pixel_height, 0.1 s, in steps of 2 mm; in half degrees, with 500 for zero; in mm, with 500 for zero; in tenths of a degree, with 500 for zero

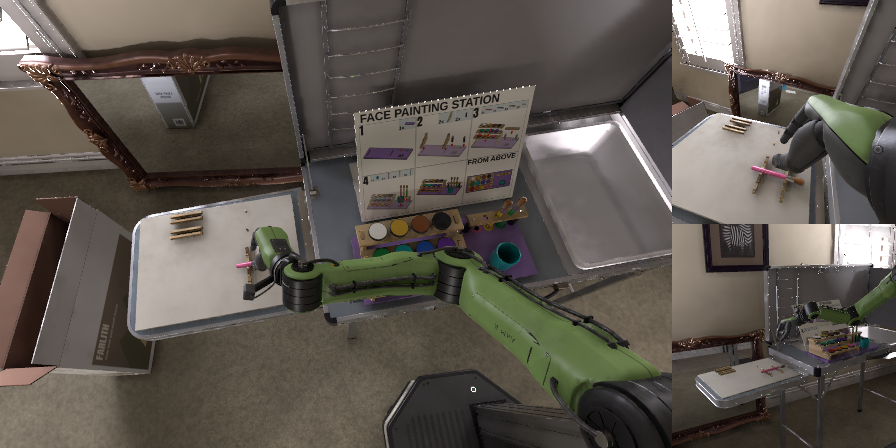R -194 747 263, -50 87 5, -14 -13 98, 10, tips 15 29 125, 15 65 126, 7 43 74, -10 40 66. Base. Camera 1691, -2 91 41, 100 2 0

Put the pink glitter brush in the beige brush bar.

R254253469499500499501t500499500i500501500m500500500r500501499 B500500500
